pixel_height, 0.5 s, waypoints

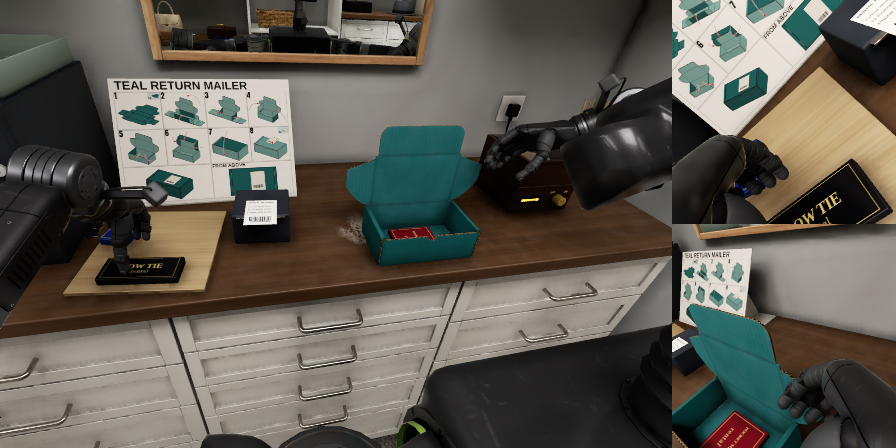R 366 293 645, -61 70 -38, -52 0 85, 57, tips 15 11 124, 21 83 125, 4 83 125, -12 84 121, -28 86 109. L -336 411 475, -8 100 -1, 10 -1 -99, 72, tips 15 -3 125, 21 -90 125, 4 -91 125, -12 -91 121, -27 -89 109. Base. Camera 485, 3 58 82, 100 -6 0

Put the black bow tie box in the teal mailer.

R505166192500500500501t500499500i500500500m500499500r500500500l500500500 L141267025501500500501t500501500i500499500m500501501r500500500l499497498 B500500500
